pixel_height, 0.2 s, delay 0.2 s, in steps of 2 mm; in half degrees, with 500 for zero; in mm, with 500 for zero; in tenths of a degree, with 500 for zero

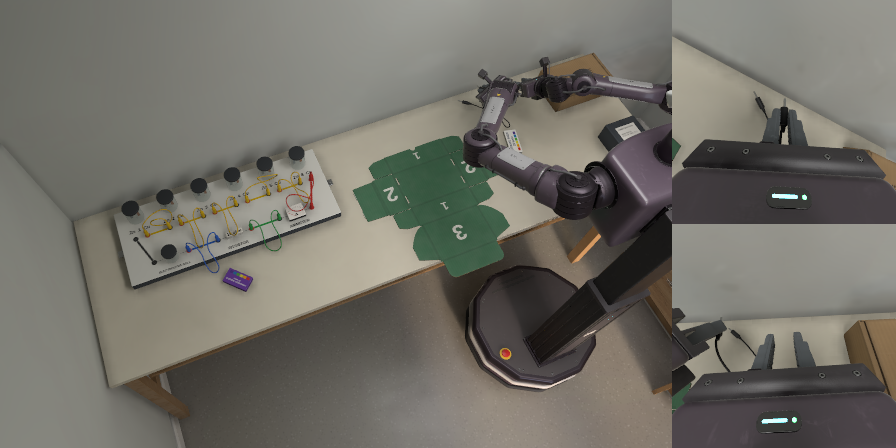R 656 1611 1389, -32 64 70, 91 0 41, 27. L 527 1633 1378, -14 72 68, 74 -38 55, 10. Base. Camera 2612, 0 89 45, 100 0 0

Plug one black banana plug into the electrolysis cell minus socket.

R518082501500500500500 L481089490500501499490 B499598501
